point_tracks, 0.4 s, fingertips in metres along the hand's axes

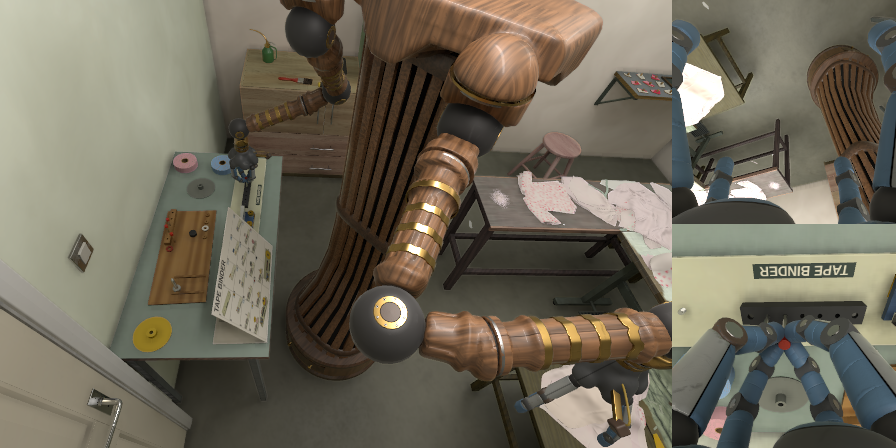R -414 -212 1676, -10 59 80, -69 54 -49, 7, tips 0 -13 178, 14 0 178, 0 14 178, -13 -1 179. L 461 322 742, -10 60 79, -90 28 -32, 195, tips 0 110 179, 110 0 179, 0 -110 179, -110 0 179. Base. Camera 1339, 10 -60 -79
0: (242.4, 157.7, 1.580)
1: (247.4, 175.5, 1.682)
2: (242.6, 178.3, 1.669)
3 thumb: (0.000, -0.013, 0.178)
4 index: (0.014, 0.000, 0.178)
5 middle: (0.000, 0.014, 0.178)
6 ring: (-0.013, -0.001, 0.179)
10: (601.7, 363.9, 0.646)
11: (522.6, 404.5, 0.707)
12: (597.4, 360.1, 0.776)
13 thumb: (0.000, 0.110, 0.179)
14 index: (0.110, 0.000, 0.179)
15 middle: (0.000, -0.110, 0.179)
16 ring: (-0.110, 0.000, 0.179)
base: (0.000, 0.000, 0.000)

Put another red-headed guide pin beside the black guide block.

0: (242.5, 159.4, 1.588)
1: (246.9, 177.4, 1.688)
2: (243.4, 179.4, 1.679)
3 thumb: (0.000, -0.001, 0.172)
4 index: (-0.003, -0.002, 0.167)
5 middle: (0.001, -0.001, 0.169)
6 ring: (0.006, 0.000, 0.168)
10: (601.7, 363.9, 0.647)
11: (522.6, 404.5, 0.707)
12: (597.4, 360.0, 0.776)
